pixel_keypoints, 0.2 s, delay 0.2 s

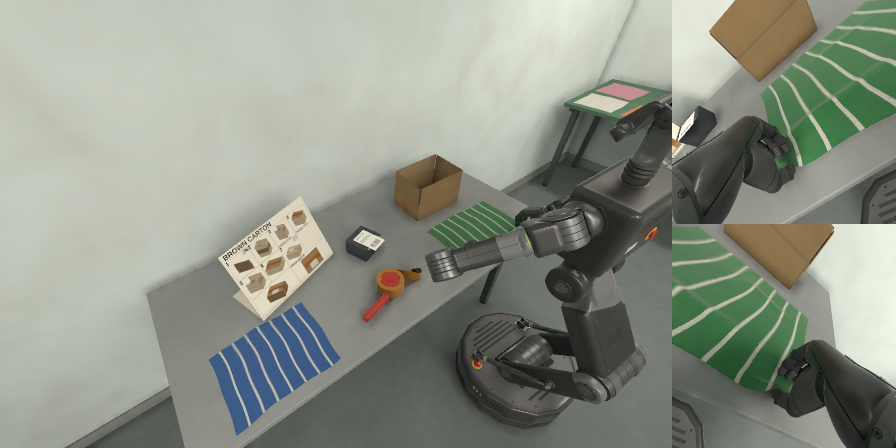R 846 19 1461, 7 72 69, -51 -57 65, 21, tips 15 31 124, 21 67 125, 4 67 125, -12 67 122, -28 69 109. L 567 151 1350, 7 73 68, 51 56 -65, 18, tips 15 -32 123, 21 -64 125, 4 -66 125, -12 -67 122, -28 -69 109. Base. Camera 1876, -8 -74 -67

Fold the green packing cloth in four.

R694475501690511497680500503t500492501i500502501m500501500r500500500l500500500 L640523501638559497628547504t500510502i500494502m500498502r500499500l500499500 B500500500
